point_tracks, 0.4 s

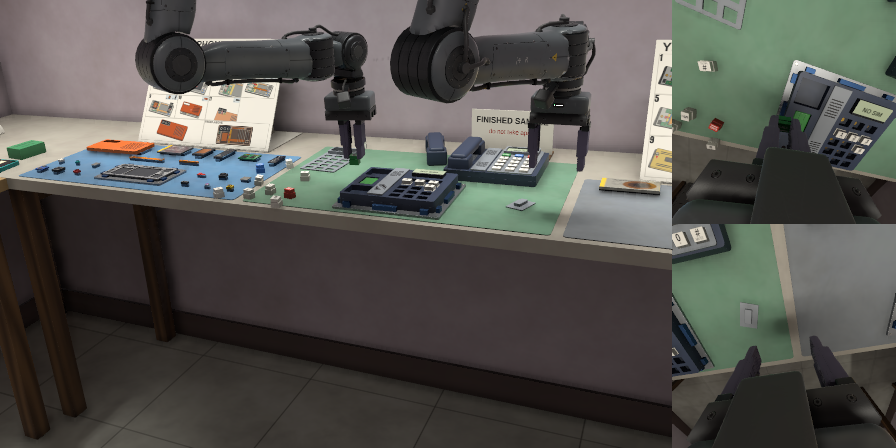R 396 -112 1264, 6 92 38, 91 11 -40, 71. L 38 -150 1464, 9 91 40, 95 4 -31, 17. Base. Camera 494, -6 -93 -38
0: (560.2, 93.9, 1.218)
1: (529.9, 158.5, 1.282)
2: (582.5, 162.3, 1.246)
10: (348.2, 93.6, 1.415)
11: (361.8, 150.6, 1.458)
12: (344.7, 150.4, 1.470)
base: (0.000, 0.000, 0.000)

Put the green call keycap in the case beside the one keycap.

0: (560.3, 94.0, 1.218)
1: (530.0, 158.6, 1.282)
2: (582.5, 162.4, 1.245)
10: (394.9, 99.1, 1.384)
11: (409.5, 156.3, 1.427)
12: (394.1, 156.3, 1.441)
